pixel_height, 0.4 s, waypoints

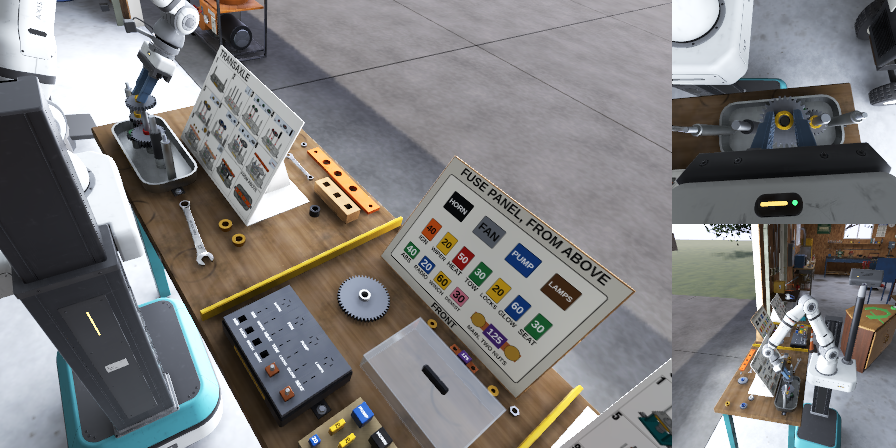R -429 588 972, -47 82 -33, -58 0 81, 25. Base. Camera 774, 9 71 70, 99 -13 0

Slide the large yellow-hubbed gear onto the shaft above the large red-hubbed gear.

R143110137500500500475 B500500500
